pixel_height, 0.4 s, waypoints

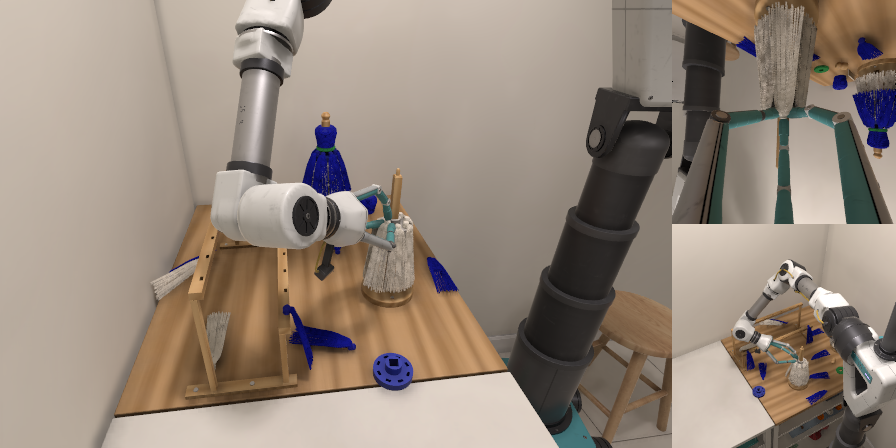R 96 340 612, 54 43 72, -59 -42 69, 7, tips 0 -12 198, 8 5 198, -7 4 197. Base. Camera 518, 0 49 87, 100 -1 0

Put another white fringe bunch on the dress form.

R384221179500500500503t500499500i501501500m499501500 B500500500
